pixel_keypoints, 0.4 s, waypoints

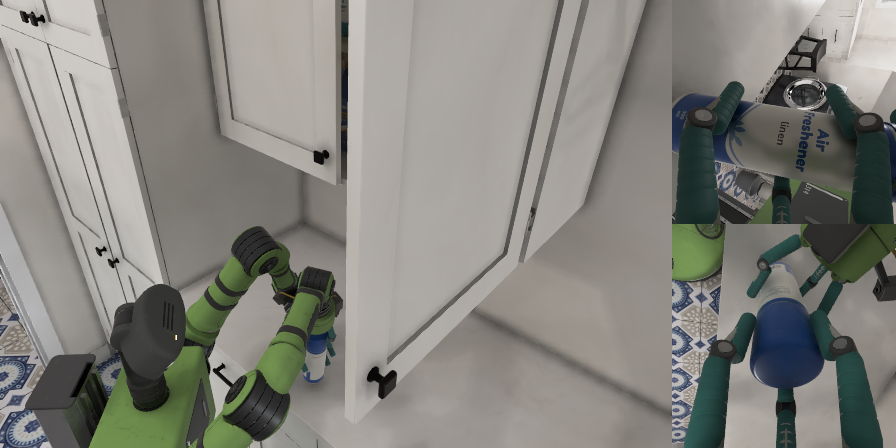R -47 271 1193, -3 65 76, -9 -76 65, 55. L -36 346 1260, 43 80 -41, 59 -60 -55, 78. Camera 1089, 0 -84 -55

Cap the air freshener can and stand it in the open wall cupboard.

R479627496480685499478648493 L466640499494690500475714496
